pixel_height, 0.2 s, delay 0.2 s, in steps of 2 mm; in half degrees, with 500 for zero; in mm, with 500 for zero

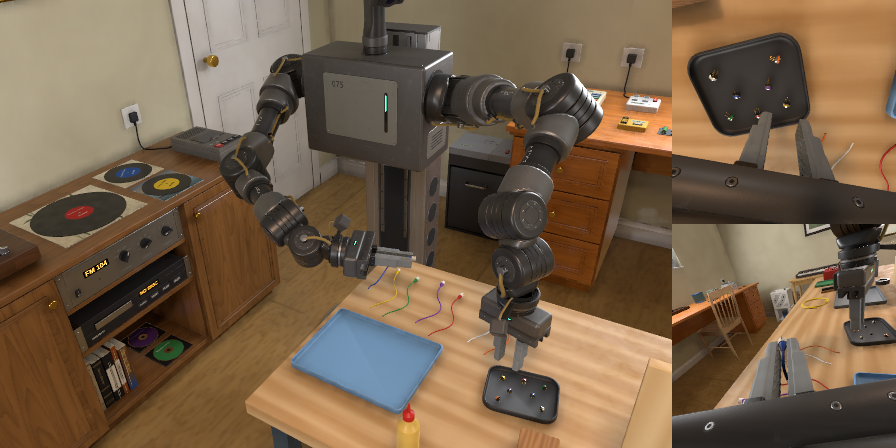R 112 641 936, 98 6 -21, -21 0 -98, 8. L 275 728 739, 0 100 0, -67 0 75, 27. Camera 1581, -2 51 86, 100 5 0

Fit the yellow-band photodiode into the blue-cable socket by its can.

R405259470500500500492 L507359424500497500484
